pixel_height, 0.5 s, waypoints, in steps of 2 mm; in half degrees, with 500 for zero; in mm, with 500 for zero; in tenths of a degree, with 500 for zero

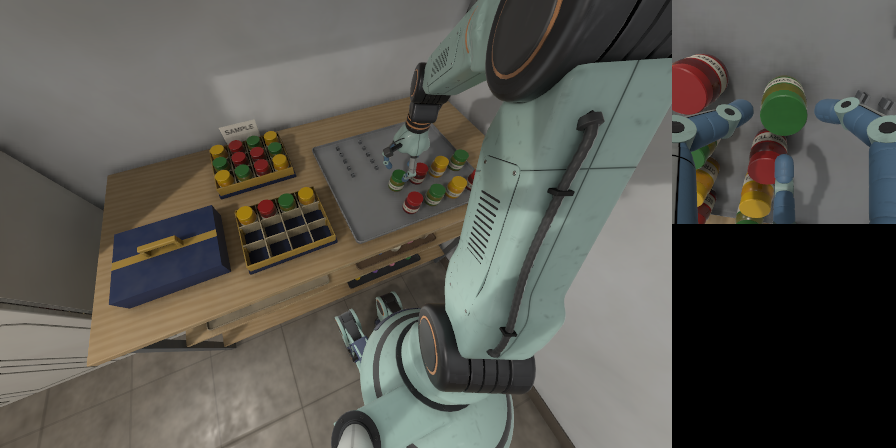R 202 521 481, 1 100 -1, -12 1 99, 58, tips 0 -37 147, 32 18 147, -32 19 146. Base. Camera 1433, 0 88 48, 100 0 0

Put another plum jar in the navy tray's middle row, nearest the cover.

R398174441501500501470t500510500i490494500m509495501
